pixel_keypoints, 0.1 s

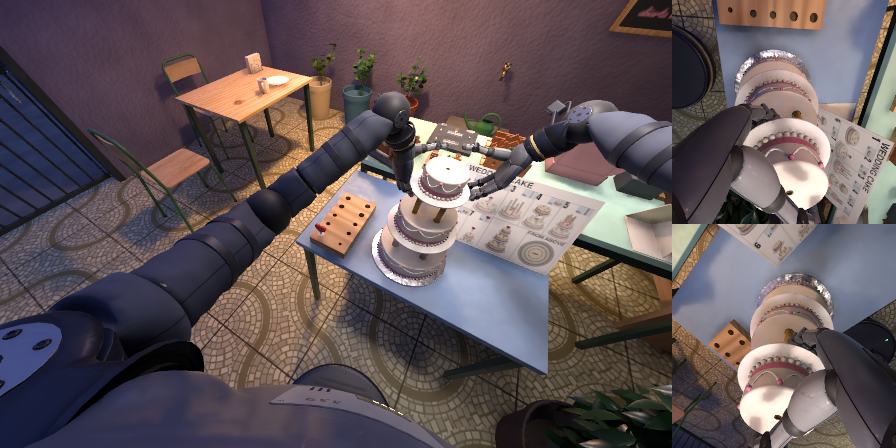R 339 -144 591, -86 -7 51, 35 65 68, 96, tips 15 -20 119, 21 114 120, 4 114 121, -13 115 117, -28 112 97. L 242 -150 597, 91 7 41, 37 -59 -72, 96, tips 15 20 119, 21 -114 119, 4 -114 121, -13 -115 117, -28 -112 97. Base. Head 13 52. Camera 784, 0 -62 -78

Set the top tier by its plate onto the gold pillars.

R683413501626389504626443501i500497502m500501500r501498501l500500500 L553402502603388503576439501t500500500i499503501m500500500r500502501l500500500 B500500500
